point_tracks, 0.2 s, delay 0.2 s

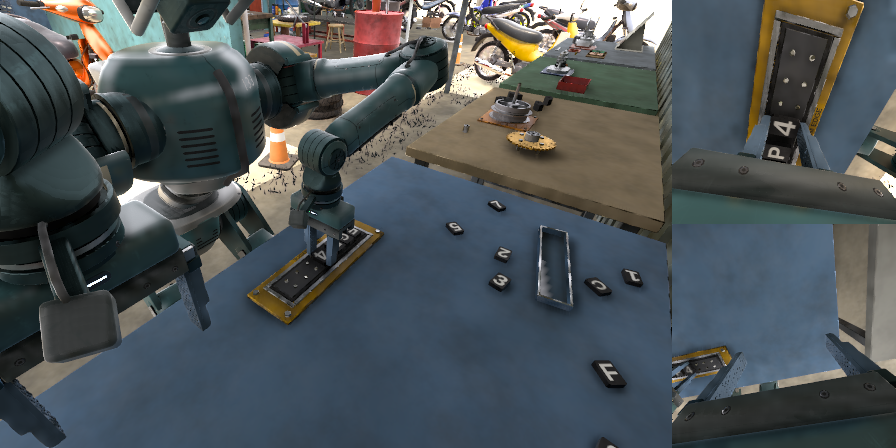R -162 111 275, -2 80 59, -61 46 -65, 110. L -28 56 664, -3 81 59, -80 -37 47, 38. Base. Camera 468, 3 -81 -59
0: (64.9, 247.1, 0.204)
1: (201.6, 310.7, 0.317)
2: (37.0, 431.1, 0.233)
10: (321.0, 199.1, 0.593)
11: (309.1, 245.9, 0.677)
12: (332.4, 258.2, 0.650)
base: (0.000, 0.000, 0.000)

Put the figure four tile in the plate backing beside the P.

0: (65.1, 247.5, 0.204)
1: (201.7, 310.9, 0.317)
2: (37.2, 431.4, 0.233)
10: (321.0, 199.6, 0.593)
11: (306.0, 244.5, 0.682)
12: (335.6, 260.4, 0.647)
